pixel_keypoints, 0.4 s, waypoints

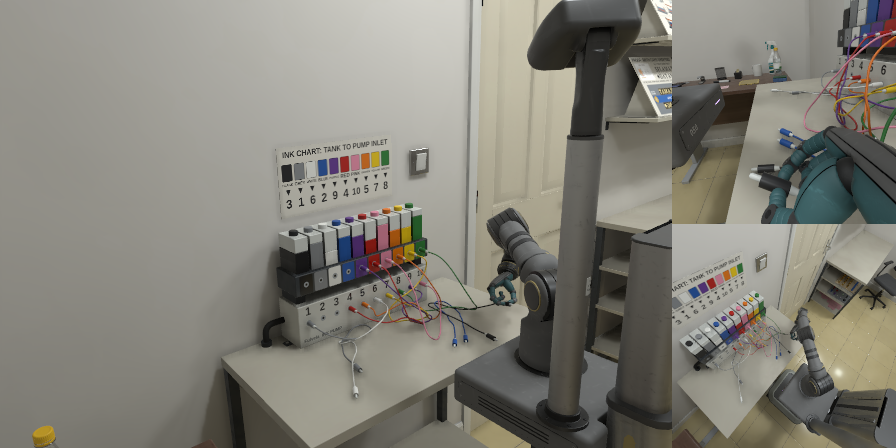R 491 238 1425, 15 82 -56, -99 9 -13, 2, tips 14 28 90, 16 48 92, 5 38 53. Base. Camera 696, -5 -96 -26

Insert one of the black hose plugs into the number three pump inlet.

R676540515674592516669591522t504522486i504481485m500500500 B500500500
